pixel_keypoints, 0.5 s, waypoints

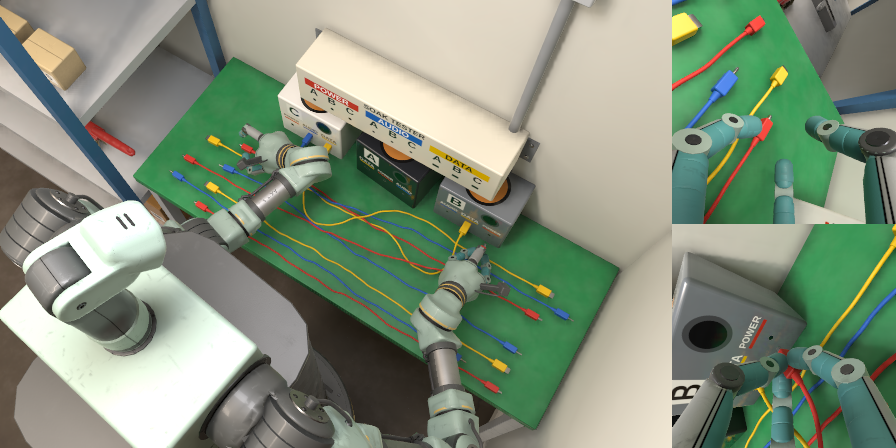R 304 64 1381, 50 -47 72, -25 72 65, 4, tips 0 -4 146, 11 5 147, -12 5 147. L -195 -185 1498, -60 -28 75, -46 -64 -61, 44, tips 0 30 146, 26 -15 146, -26 -15 146. Base. Camera 1372, -3 -38 -93

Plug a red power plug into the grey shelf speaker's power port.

R624584506644534507642543504t500509495i484493491m517492491 L446399511407374507424405510t500500500i501500500m499500500 B500500500
